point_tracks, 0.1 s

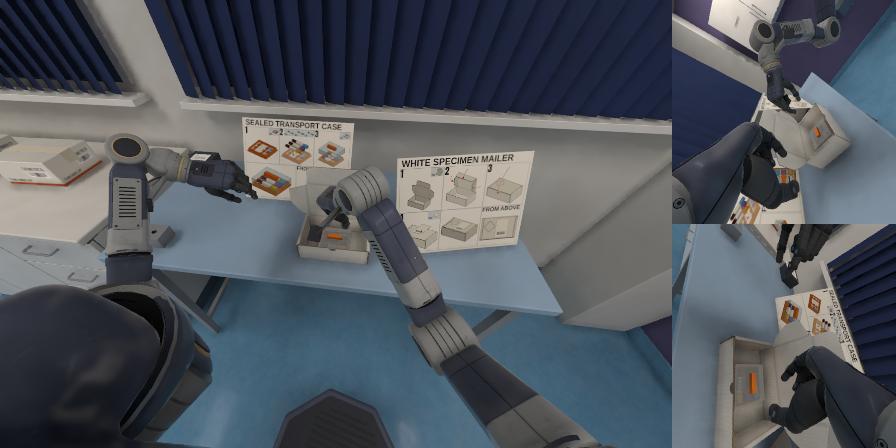R 5 -11 600, 23 46 85, -68 -55 49, 22, tips 15 21 124, 15 73 125, 6 43 74, -10 40 66, -21 39 60. L -242 -70 597, 34 35 87, -94 14 31, 23, tips 15 -20 124, 15 -73 125, 6 -43 74, -10 -41 66, -21 -39 60. Base. Head 19 46. Camera 599, 0 -69 -73
0: (324.5, 192.9, 0.497)
1: (342.3, 223.2, 0.590)
2: (331.5, 214.6, 0.610)
3: (0.015, 0.021, 0.124)
4: (0.015, 0.073, 0.125)
5: (0.006, 0.043, 0.074)
6: (-0.010, 0.040, 0.066)
7: (-0.021, 0.039, 0.060)
10: (206.3, 172.2, 0.492)
11: (237.8, 198.1, 0.604)
12: (250.9, 195.2, 0.591)
13: (0.015, -0.020, 0.124)
14: (0.015, -0.073, 0.125)
15: (0.006, -0.043, 0.074)
16: (-0.010, -0.041, 0.066)
17: (-0.021, -0.039, 0.060)
base: (0.000, 0.000, 0.000)
head: (0.334, 0.809)

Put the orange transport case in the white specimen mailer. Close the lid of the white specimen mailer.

0: (329.2, 193.8, 0.502)
1: (347.2, 221.2, 0.598)
2: (334.8, 214.2, 0.616)
3: (0.015, 0.020, 0.124)
4: (0.016, 0.074, 0.125)
5: (0.005, 0.043, 0.075)
6: (-0.010, 0.040, 0.067)
10: (215.4, 171.9, 0.494)
11: (243.6, 196.4, 0.608)
12: (257.0, 195.1, 0.595)
15: (0.006, -0.044, 0.074)
16: (-0.010, -0.041, 0.067)
17: (-0.021, -0.039, 0.059)
